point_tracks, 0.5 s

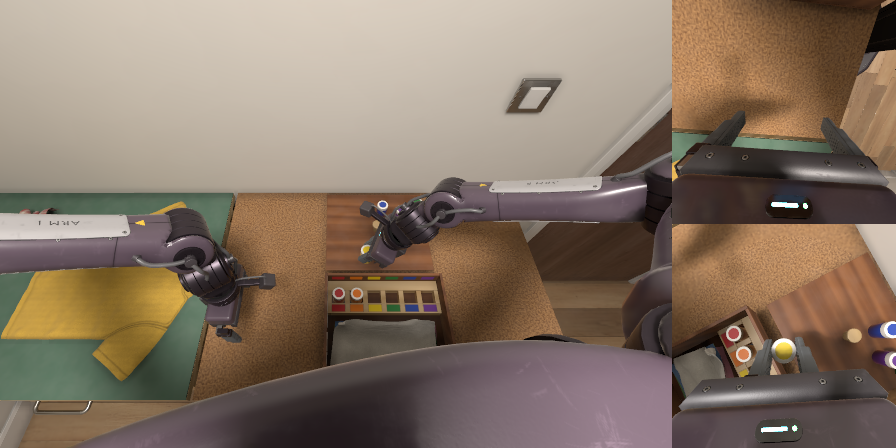R 75 70 764, -40 35 85, 38 -78 50, 31. L -209 188 668, 0 54 84, 0 84 -54, 110. Base. Camera 800, 0 -54 -84
0: (391.9, 235.9, 0.662)
1: (361.7, 259.6, 0.751)
2: (368.6, 242.7, 0.776)
10: (222.3, 289.1, 0.568)
11: (234.0, 340.1, 0.633)
12: (244.2, 281.0, 0.704)
base: (0.000, 0.000, 0.000)

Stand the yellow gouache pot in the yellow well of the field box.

0: (405.8, 260.6, 0.644)
1: (375.7, 289.1, 0.723)
2: (375.2, 270.1, 0.749)
10: (222.2, 289.1, 0.568)
11: (234.0, 340.1, 0.633)
12: (244.1, 281.0, 0.704)
